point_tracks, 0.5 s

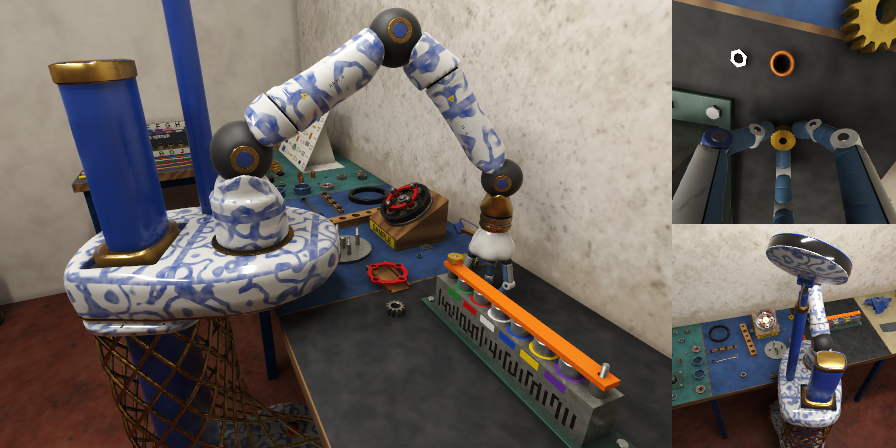R 323 142 860, 3 91 41, 100 -4 1, 24, tips 0 -21 145, 17 9 145, -17 9 144. Base. Camera 509, -4 -91 -41
0: (491.8, 239.1, 0.811)
1: (474.6, 289.3, 0.859)
2: (494.8, 288.5, 0.860)
3: (0.000, -0.021, 0.145)
4: (0.017, 0.009, 0.145)
5: (-0.017, 0.009, 0.144)
base: (0.000, 0.000, 0.000)

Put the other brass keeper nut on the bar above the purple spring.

0: (496.3, 207.8, 0.783)
1: (482.2, 261.5, 0.831)
2: (495.4, 260.8, 0.832)
3: (0.000, -0.013, 0.142)
4: (0.005, 0.003, 0.139)
5: (-0.005, 0.003, 0.139)
